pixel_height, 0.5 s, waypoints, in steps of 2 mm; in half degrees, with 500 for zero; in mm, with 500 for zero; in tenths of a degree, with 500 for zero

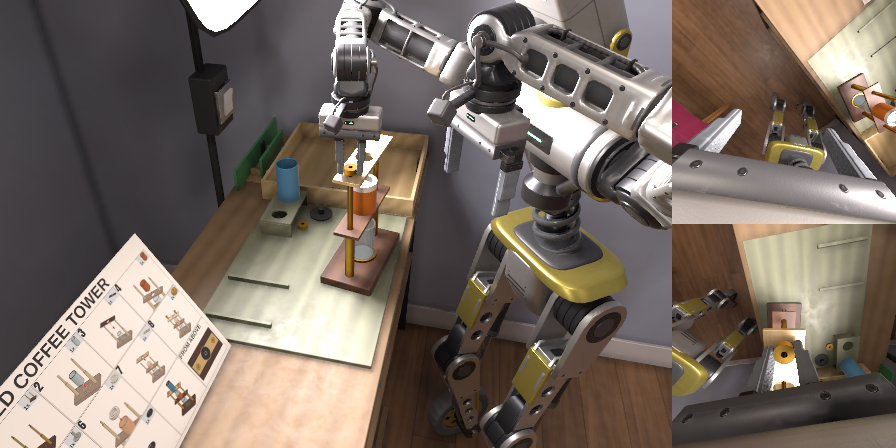R 24 551 916, 0 100 0, -99 0 16, 26. L 191 417 645, 0 100 0, -37 0 93, 110. Base. Camera 1664, 0 60 80, 100 1 0

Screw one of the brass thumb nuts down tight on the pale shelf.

R350167555501629500474 L474183624 B500500500
